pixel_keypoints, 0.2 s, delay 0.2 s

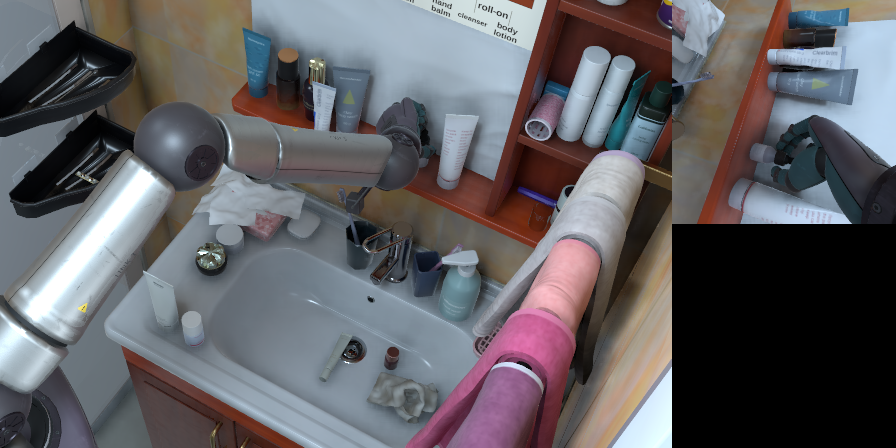R 141 -135 1447, 63 9 77, -51 -70 50, 24, tips 15 27 125, 24 67 125, 7 66 126, -10 40 66, -22 39 60. Camera 1542, 4 -60 -80

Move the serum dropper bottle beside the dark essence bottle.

R541356500588383504581369496t500504500i500494500m500495500r500500500l500500500
